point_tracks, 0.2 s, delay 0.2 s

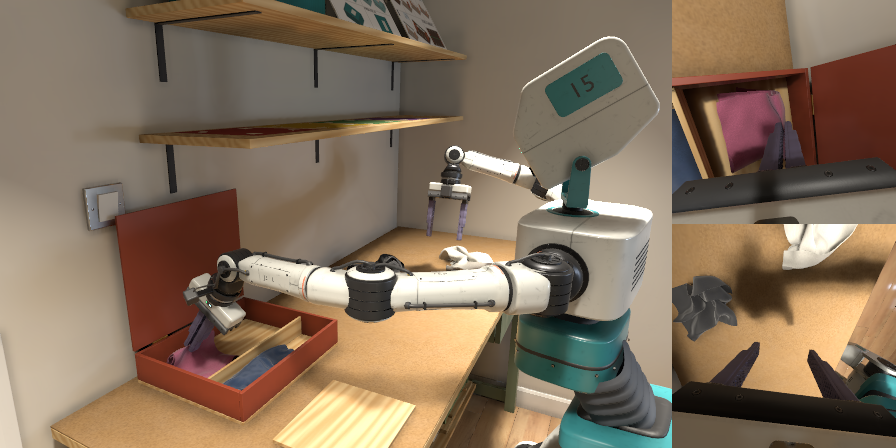R 353 35 1577, -12 99 4, 87 12 -49, 89. L -324 270 1093, -49 72 49, -71 -65 26, 5. Base. Camera 596, -1 -97 -25
0: (447.7, 197.2, 1.573)
1: (427.1, 231.6, 1.603)
2: (459.6, 236.0, 1.550)
10: (210.8, 308.6, 1.034)
11: (188.3, 338.5, 1.096)
12: (195.3, 346.4, 1.089)
base: (0.000, 0.000, 0.000)

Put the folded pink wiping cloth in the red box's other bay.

0: (447.7, 197.2, 1.573)
1: (427.1, 231.7, 1.603)
2: (459.6, 236.0, 1.550)
10: (206.6, 318.9, 1.048)
11: (184.2, 347.7, 1.110)
12: (191.3, 355.8, 1.103)
